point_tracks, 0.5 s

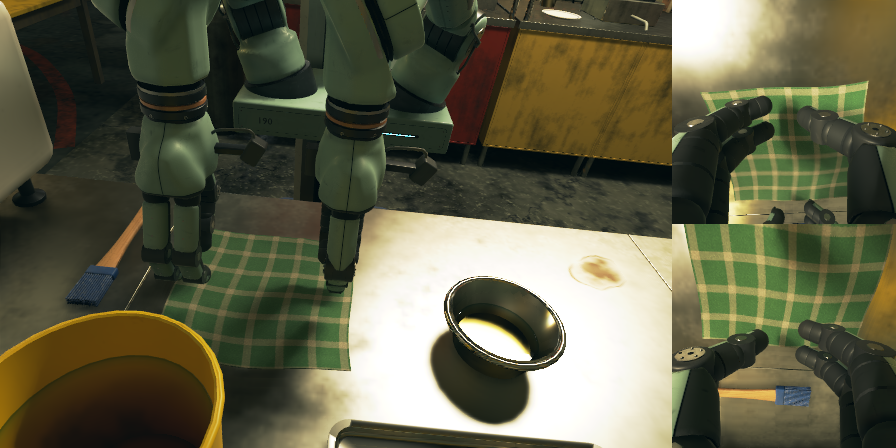R -168 34 524, -9 80 60, -5 60 -80, 30, tips 0 -28 176, 15 24 178, -15 24 178. L 2 48 531, -9 80 60, -5 60 -80, 24, tips 0 25 175, 15 -21 177, -15 -22 177. Camera 1210, 9 -80 -60
0: (181.6, 162.4, 0.452)
1: (199.6, 238.3, 0.543)
2: (186.6, 265.6, 0.504)
3: (0.000, -0.028, 0.176)
4: (0.015, 0.024, 0.178)
5: (-0.015, 0.024, 0.178)
10: (347.7, 177.0, 0.459)
11: (336.1, 275.4, 0.514)
12: (337.9, 250.7, 0.549)
13: (0.000, 0.025, 0.175)
14: (0.015, -0.021, 0.177)
15: (-0.015, -0.022, 0.177)

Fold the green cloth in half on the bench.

0: (181.5, 164.0, 0.453)
1: (199.7, 239.3, 0.545)
2: (186.5, 267.0, 0.504)
4: (0.015, 0.026, 0.178)
5: (-0.015, 0.026, 0.178)
10: (346.9, 177.6, 0.461)
11: (335.4, 277.5, 0.513)
12: (337.5, 249.9, 0.553)
13: (0.000, 0.027, 0.176)
14: (0.015, -0.025, 0.178)
15: (-0.015, -0.026, 0.178)
